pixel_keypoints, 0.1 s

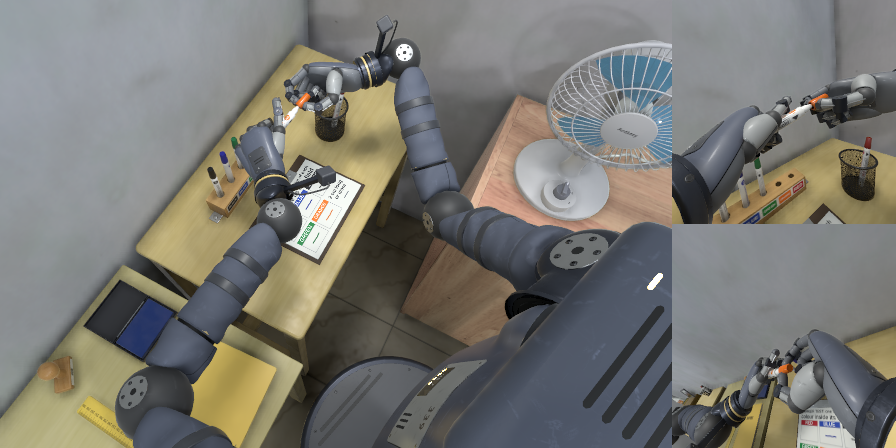R -71 -210 788, -54 81 -22, -83 -48 27, 2, tips 17 34 107, 19 57 108, 7 45 63, -10 43 56, -22 42 51. L -116 -177 839, 10 -43 90, 54 78 31, 0, tips 61 -96 82, 22 -44 67, 4 -47 63, -13 -44 55, -29 -45 53. Base. Camera 869, 4 -43 -90

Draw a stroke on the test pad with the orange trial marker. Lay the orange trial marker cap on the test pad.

R496256499464330500457325498t501510496i503488492m500500500r500500500l500500500 L427383500445365500439352500t500501502i500498496m500497497r500499499l500500500 B500500500
